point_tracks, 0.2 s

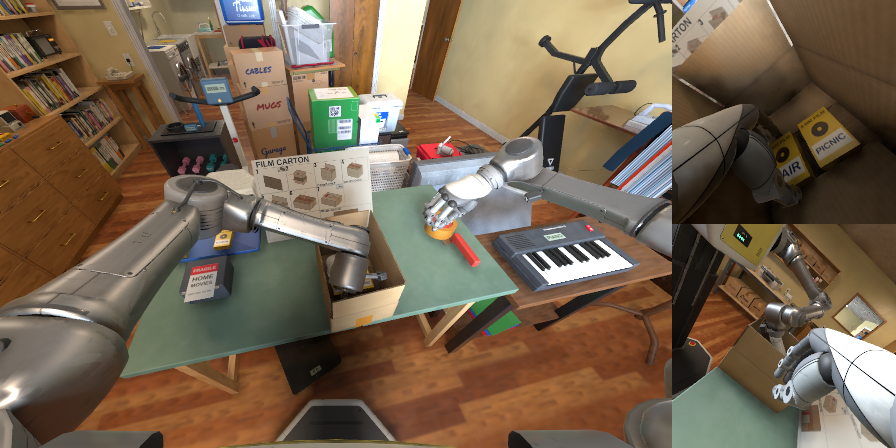R 272 1 602, -30 68 66, -91 1 -42, 10, tips 16 37 134, 25 63 135, 6 64 135, -11 64 131. L 17 183 710, -1 74 68, 22 66 -72, 52, tips 11 -5 134, 17 -97 135, 7 -49 68, -11 -46 60. Base. Head 0 46. Camera 1466, 0 -69 -72
0: (467.9, 187.9, 0.522)
1: (440.8, 223.2, 0.608)
2: (432.7, 223.3, 0.595)
3: (0.016, 0.037, 0.134)
4: (0.025, 0.063, 0.135)
5: (0.006, 0.064, 0.135)
6: (-0.011, 0.064, 0.131)
10: (341.6, 257.0, 0.628)
11: (343.2, 291.1, 0.684)
12: (337.8, 271.8, 0.735)
13: (0.011, -0.005, 0.134)
14: (0.017, -0.097, 0.135)
15: (0.007, -0.049, 0.068)
16: (-0.011, -0.046, 0.060)
base: (0.000, 0.000, 0.000)
head: (-0.001, 0.798)

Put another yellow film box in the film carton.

0: (467.8, 187.8, 0.522)
1: (440.7, 223.1, 0.608)
2: (432.6, 223.3, 0.595)
5: (0.006, 0.064, 0.136)
6: (-0.011, 0.065, 0.132)
10: (341.6, 256.9, 0.628)
11: (343.1, 291.1, 0.684)
12: (337.7, 271.5, 0.736)
13: (0.011, -0.004, 0.134)
15: (0.007, -0.048, 0.068)
